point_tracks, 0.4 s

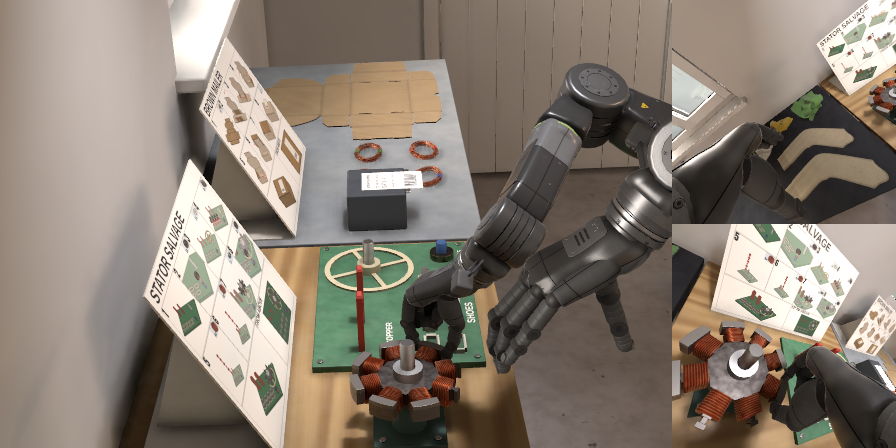R 134 170 1513, 5 89 45, -85 -20 48, 17, tips 15 24 124, 15 70 125, 7 44 67, -10 40 59, -21 40 53. L 214 113 1028, 6 89 45, 100 -6 -1, 96, tips 15 12 123, 21 -106 124, 4 -106 125, -13 -107 122, -28 -104 102. Base. Camera 939, -5 -89 -45
0: (430.7, 270.2, 1.459)
1: (443.4, 348.8, 1.504)
2: (419.4, 341.9, 1.522)
3: (0.015, 0.024, 0.124)
4: (0.015, 0.070, 0.125)
5: (0.007, 0.044, 0.067)
6: (-0.010, 0.040, 0.059)
7: (-0.021, 0.040, 0.053)
10: (566.0, 230.3, 0.973)
11: (622.8, 339.2, 1.027)
12: (499.9, 346.4, 1.029)
13: (0.015, 0.012, 0.123)
14: (0.021, -0.106, 0.124)
15: (0.004, -0.106, 0.125)
16: (-0.013, -0.107, 0.122)
17: (-0.028, -0.104, 0.102)
base: (0.000, 0.000, 0.000)

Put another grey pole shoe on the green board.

0: (442.9, 275.0, 1.446)
1: (449.4, 353.7, 1.493)
2: (437.5, 347.4, 1.508)
3: (0.017, 0.040, 0.120)
4: (0.017, 0.053, 0.121)
5: (0.007, 0.045, 0.063)
6: (-0.010, 0.041, 0.057)
7: (-0.021, 0.041, 0.052)
10: (566.0, 230.4, 0.974)
11: (622.7, 339.3, 1.027)
12: (499.9, 346.4, 1.029)
